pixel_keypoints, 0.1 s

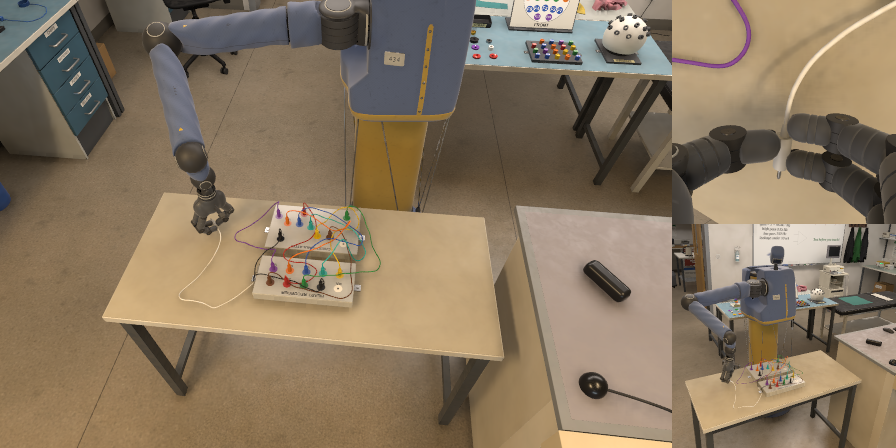R -429 5 1577, -8 57 82, -78 48 -41, 4, tips 0 -14 159, 15 11 160, -15 13 161. Base. Camera 1249, 0 -64 -77

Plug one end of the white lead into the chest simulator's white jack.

R371465493378497489376499491t500507496i500495498m500492496 B500500499
